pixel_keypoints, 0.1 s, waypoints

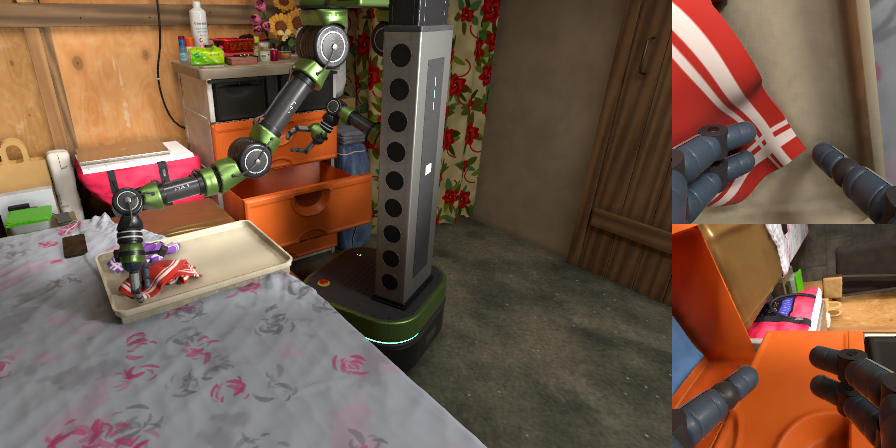R -183 -336 1919, -94 35 -1, -31 -84 -44, 36, tips 0 -27 146, 12 26 146, -12 26 146. L -517 177 1228, -3 85 52, 24 51 -83, 40, tips 0 29 145, 12 -28 146, -12 -28 146. Base. Camera 1192, 0 -91 -41

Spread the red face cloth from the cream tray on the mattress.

R482363500458385499454371502t500500500i500500500m500501500 L297537501305603500306586496t500500500i500501500m500500500 B500500499
